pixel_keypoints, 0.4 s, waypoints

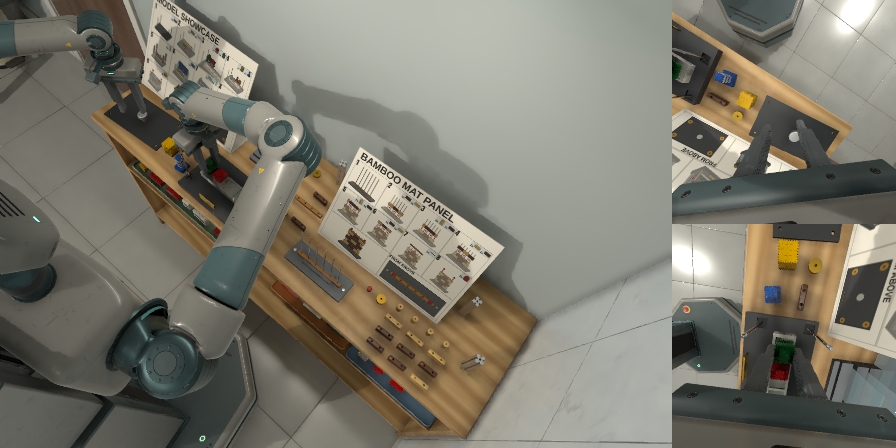R -363 -174 1235, -8 44 89, 64 -66 39, 33. L -583 -334 1236, -8 45 89, -100 -4 -8, 44. Base. Camera 1141, 9 -44 -89

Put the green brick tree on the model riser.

R366373509368419510380405507 L282278500286324500309326500 B500500500
